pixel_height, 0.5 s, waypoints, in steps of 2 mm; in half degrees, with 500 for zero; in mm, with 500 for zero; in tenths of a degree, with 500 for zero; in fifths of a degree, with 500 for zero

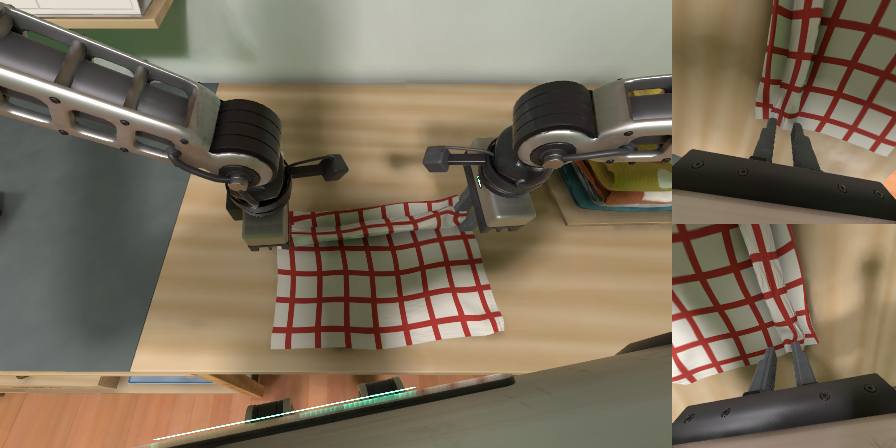R 197 416 275, -1 99 17, -7 -17 98, 22. L -84 416 249, -1 99 17, 8 17 -98, 22. Base. Head -10 58. Camera 1257, 0 85 53, 100 0 0

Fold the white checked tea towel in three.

R476219430494500500500 L275234429494500500500 B500500500
